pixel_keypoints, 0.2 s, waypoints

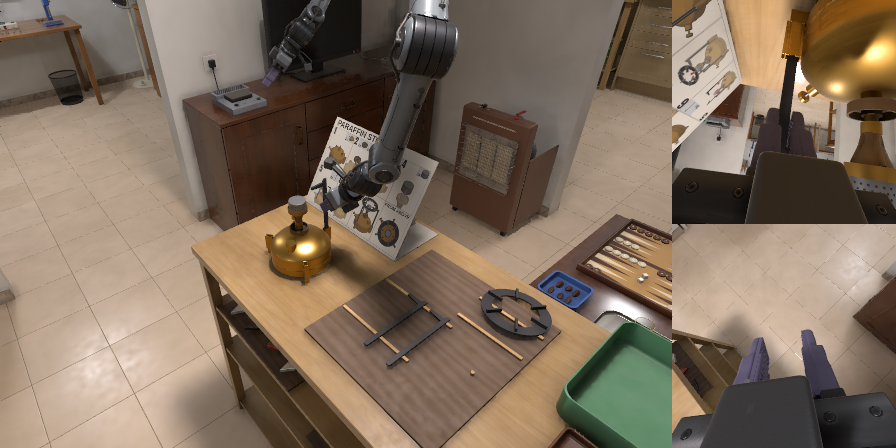R -247 -514 1633, -63 65 42, -7 -59 81, 36. L -23 -52 1272, -46 26 85, -75 41 -53, 11. Base. Camera 854, -2 -81 -59

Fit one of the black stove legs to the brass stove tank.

R450245500 L511452502489475505494471500
